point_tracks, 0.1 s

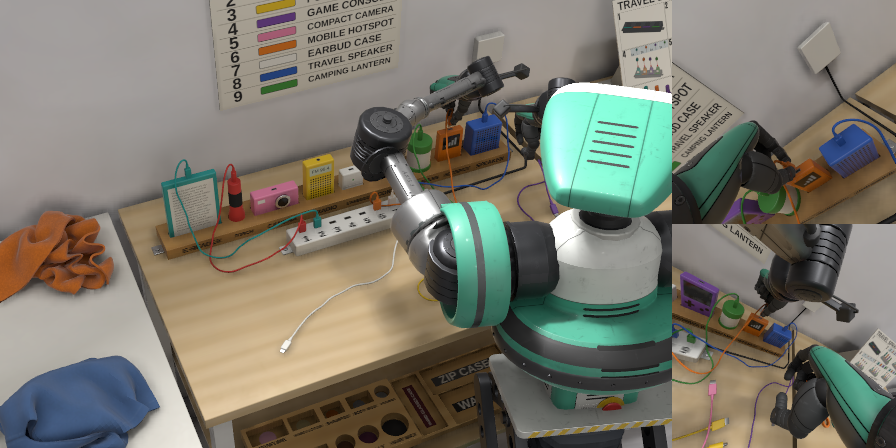R 376 -148 1871, 0 74 68, -10 -67 73, 10, tips 18 29 106, 17 65 108, 6 44 74, -10 40 66, -21 39 59. L 252 -234 2027, -7 67 74, 39 70 -60, 0, tips 16 -37 125, 16 -55 126, 6 -44 65, -10 -42 58, -22 -41 53. Base. Camera 1324, 1 -74 -67
0: (530.7, 100.2, 1.790)
1: (523.9, 154.1, 1.860)
2: (520.2, 145.0, 1.882)
3: (0.018, 0.029, 0.106)
4: (0.017, 0.065, 0.108)
5: (0.006, 0.044, 0.074)
6: (-0.010, 0.040, 0.066)
7: (-0.021, 0.039, 0.059)
10: (459.9, 72.3, 1.938)
11: (452.6, 118.7, 2.021)
12: (448.4, 112.8, 2.033)
13: (0.016, -0.037, 0.125)
14: (0.016, -0.055, 0.126)
15: (0.006, -0.044, 0.065)
16: (-0.010, -0.042, 0.058)
17: (-0.022, -0.041, 0.053)
base: (0.000, 0.000, 0.000)

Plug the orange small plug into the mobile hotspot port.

0: (530.6, 100.3, 1.791)
1: (523.9, 154.2, 1.861)
2: (520.1, 145.0, 1.883)
4: (0.017, 0.065, 0.107)
7: (-0.021, 0.040, 0.059)
10: (459.5, 74.2, 1.939)
11: (452.2, 120.0, 2.023)
12: (447.9, 114.2, 2.035)
13: (0.017, -0.044, 0.123)
14: (0.017, -0.048, 0.124)
16: (-0.011, -0.042, 0.058)
17: (-0.021, -0.041, 0.052)
